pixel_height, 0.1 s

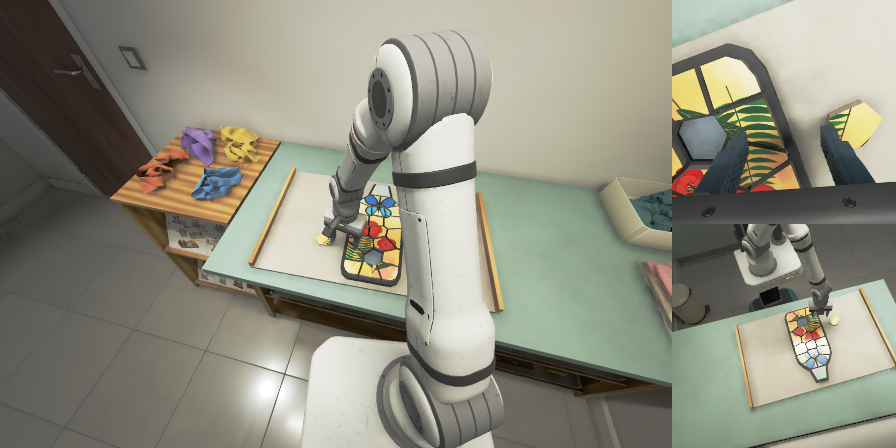R 26 664 459, 0 100 0, -90 0 43, 63. Base. Camera 739, 0 78 62, 100 0 0

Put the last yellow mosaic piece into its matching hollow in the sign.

R332234072500533500500
